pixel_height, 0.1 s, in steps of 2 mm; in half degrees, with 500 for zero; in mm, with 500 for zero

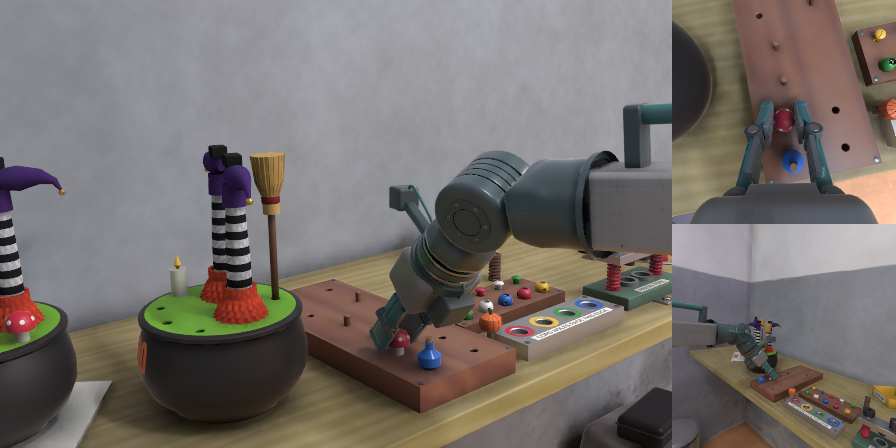R 57 318 779, -31 75 58, 89 0 46, 24. Camera 1152, -1 24 97, 100 3 0

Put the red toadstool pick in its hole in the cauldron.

R395322421500500500476
